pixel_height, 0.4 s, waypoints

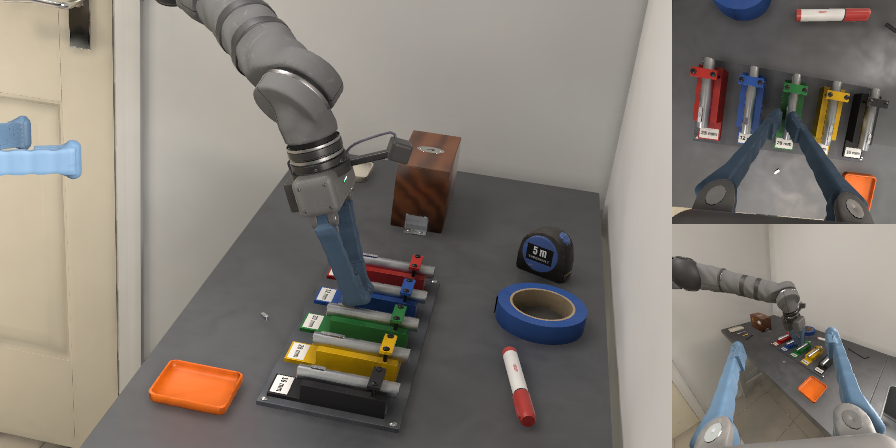R -255 356 892, 83 7 56, 56 -16 -81, 124. L 70 562 1024, 34 94 -8, -22 0 -98, 8. Camera 620, 3 42 91, 100 -8 0

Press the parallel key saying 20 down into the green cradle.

R042145264 L351263090500500499540
